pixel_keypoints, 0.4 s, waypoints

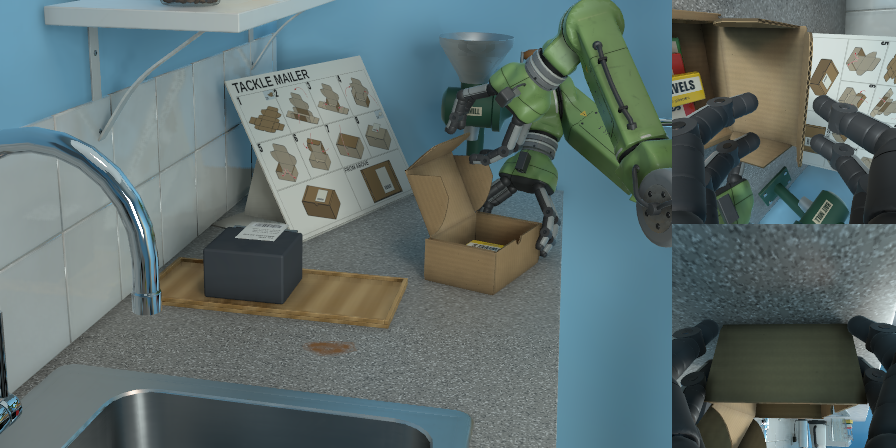R 285 22 1605, -34 92 -17, 82 21 -53, 100, tips 19 -58 147, 18 58 147, -18 62 146, -18 -62 146. L 206 -129 1490, -59 57 57, -60 -78 17, 42, tips 18 30 146, 18 -28 147, -18 -28 147, -18 31 146. Base. Camera 532, 1 -95 -30

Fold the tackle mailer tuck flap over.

R692420500637506501704531499i500501500m500465500r500533501 L691277493627340493657386490t500500500i500499500m500499500r500499500 B500500500
